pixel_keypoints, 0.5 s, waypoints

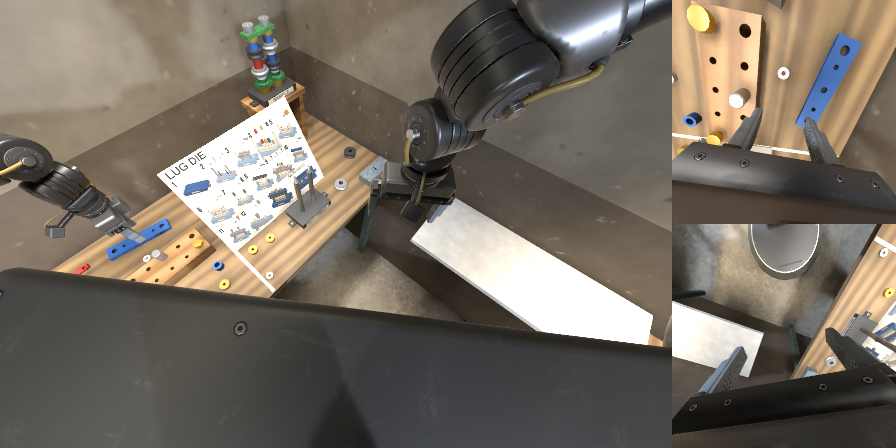R 134 -22 470, 0 48 88, -99 -10 6, 110. L -574 20 655, 1 49 87, -71 -61 35, 58. Base. Camera 700, 0 -48 -88

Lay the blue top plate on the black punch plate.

R582424501 L254476595287494581294521581 B500500500
